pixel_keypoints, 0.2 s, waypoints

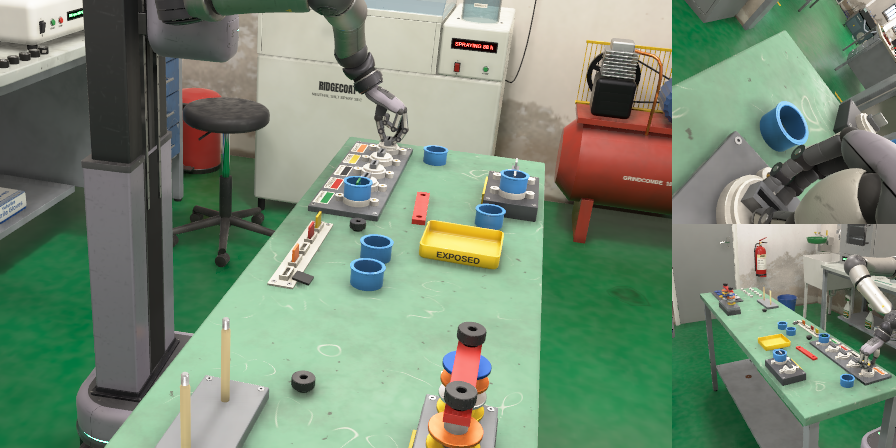R 116 -187 1771, -7 92 38, 96 17 -24, 9, tips 12 28 104, 20 49 105, 5 50 105, -8 36 47. Base. Camera 576, 6 -91 -40

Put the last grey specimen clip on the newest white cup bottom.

R557291501547371500556372501t502516494i499491496m500494497r500500500 B500500500
